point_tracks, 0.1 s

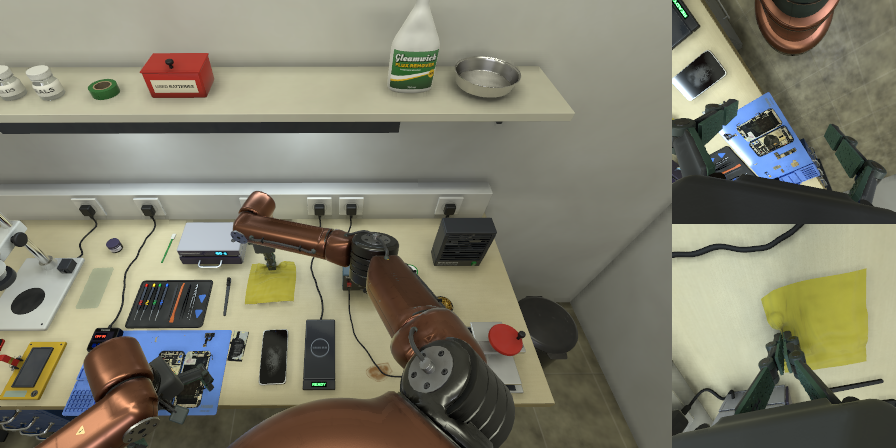R -208 130 1163, 0 64 77, 7 77 -64, 2. L -327 390 741, 0 65 76, -70 54 -46, 138. Camera 990, 0 -65 -76
0: (265.3, 240.7, 1.071)
1: (270.9, 260.3, 1.170)
2: (270.7, 265.9, 1.156)
10: (154.2, 395.7, 0.650)
11: (139.9, 443.8, 0.705)
12: (209.6, 383.6, 0.778)

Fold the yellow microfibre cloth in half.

0: (264.5, 243.8, 1.049)
1: (270.5, 259.3, 1.155)
2: (270.3, 265.0, 1.144)
10: (154.2, 395.6, 0.650)
11: (139.9, 443.7, 0.705)
12: (209.6, 383.5, 0.778)
